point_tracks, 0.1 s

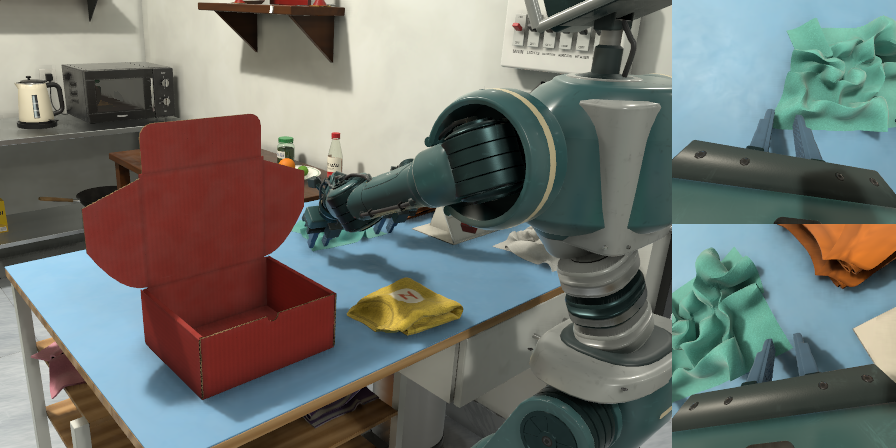R 126 11 1635, -26 62 74, 91 -9 40, 27. L -43 43 1516, -27 59 76, 91 -11 40, 27. Base. Camera 570, 3 -94 -33
0: (397.9, 197.7, 1.546)
1: (374.7, 228.0, 1.626)
2: (390.5, 226.3, 1.645)
10: (330.4, 210.9, 1.425)
11: (326.2, 239.3, 1.526)
12: (308.5, 241.5, 1.507)
base: (0.000, 0.000, 0.000)

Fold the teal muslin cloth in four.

0: (396.4, 198.8, 1.546)
1: (378.1, 228.7, 1.631)
2: (384.8, 228.0, 1.639)
10: (331.9, 210.8, 1.427)
11: (322.6, 239.8, 1.523)
12: (315.0, 240.8, 1.515)
